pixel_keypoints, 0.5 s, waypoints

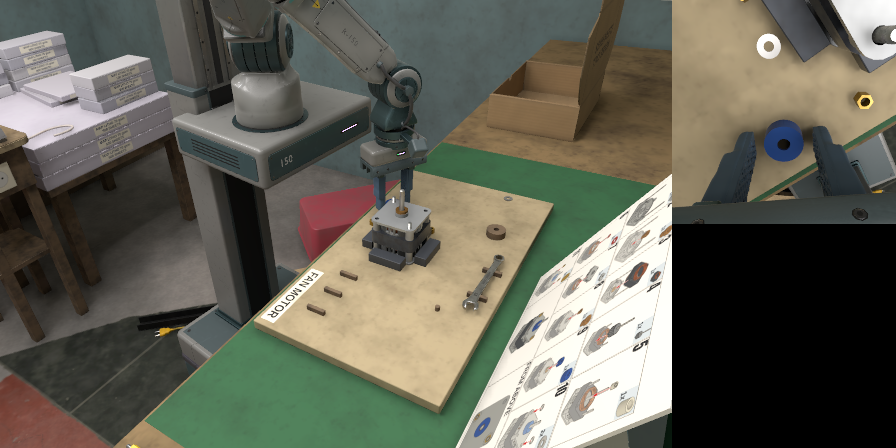R 107 -44 978, 5 83 55, -90 28 -34, 43. Camera 545, -5 -83 -55

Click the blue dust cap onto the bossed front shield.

R556377501564462497547469506
